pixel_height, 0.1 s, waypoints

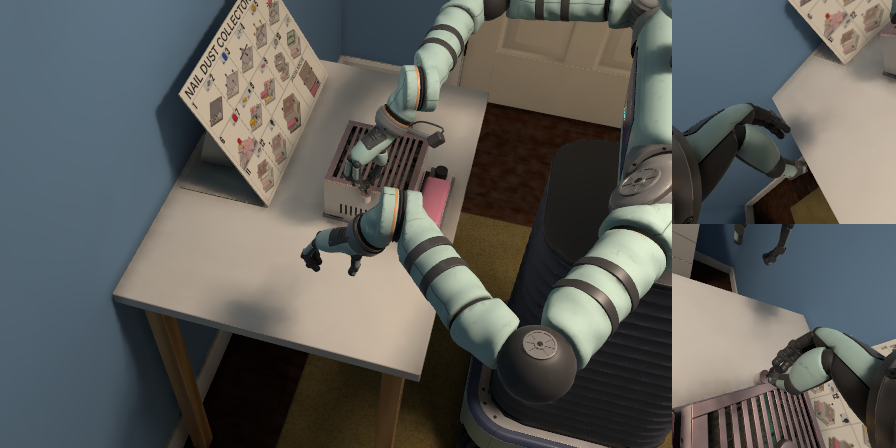R 61 1023 910, 0 100 -1, -91 0 -42, 9, tips 13 28 104, 20 48 105, 6 49 105. L 4 997 703, 1 100 0, 97 -1 -26, 45, tips 13 -11 105, 20 -68 106, 6 -68 105. Base. Camera 1166, 1 78 62, 100 -1 0

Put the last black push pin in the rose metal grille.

R365181142495500502491t501508498i499495499m500497498 L333266169500500500501t500501500i501500500m500500500 B500500500
